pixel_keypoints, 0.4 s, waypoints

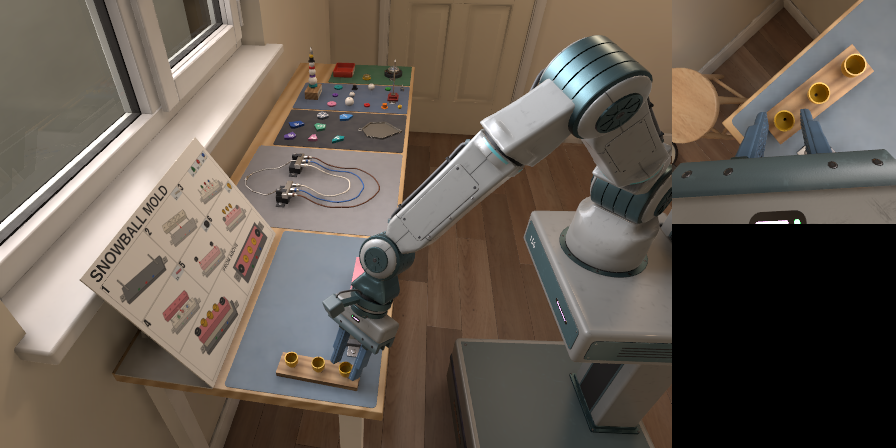R 18 246 790, -28 89 37, -69 -45 57, 36. Base. Camera 740, -3 -76 -64

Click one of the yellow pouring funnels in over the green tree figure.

R530629509521726507498696507
